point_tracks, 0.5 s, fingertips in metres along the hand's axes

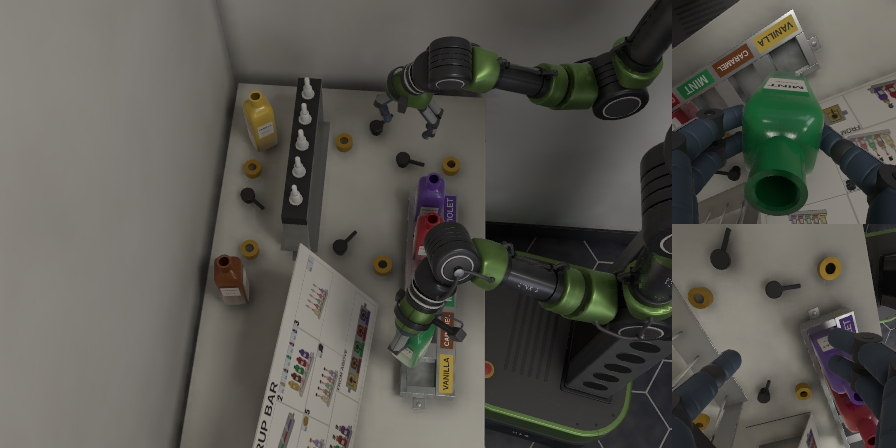R 143 -202 1545, 6 42 91, 93 31 -20, 68, tips 0 -43 146, 12 42 147, -12 42 147. L 136 185 1357, 3 41 91, -63 71 -30, 49, tips 0 31 145, 12 -34 146, -12 -34 146. Base. Camera 1548, -1 -41 -91
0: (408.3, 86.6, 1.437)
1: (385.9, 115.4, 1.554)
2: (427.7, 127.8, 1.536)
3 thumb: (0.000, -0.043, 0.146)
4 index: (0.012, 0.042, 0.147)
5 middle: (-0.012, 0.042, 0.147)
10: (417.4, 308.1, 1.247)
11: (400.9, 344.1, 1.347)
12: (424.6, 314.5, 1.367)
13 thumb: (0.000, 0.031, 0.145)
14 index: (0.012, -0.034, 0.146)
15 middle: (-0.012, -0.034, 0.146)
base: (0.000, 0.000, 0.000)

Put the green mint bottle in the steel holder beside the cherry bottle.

0: (408.4, 86.5, 1.437)
1: (386.0, 115.4, 1.554)
2: (427.9, 127.7, 1.536)
5 middle: (-0.012, 0.043, 0.147)
10: (432.9, 237.2, 1.300)
11: (413.5, 264.7, 1.409)
12: (443.1, 261.5, 1.409)
13 thumb: (0.000, 0.006, 0.136)
14 index: (0.012, -0.012, 0.141)
15 middle: (-0.012, -0.012, 0.141)
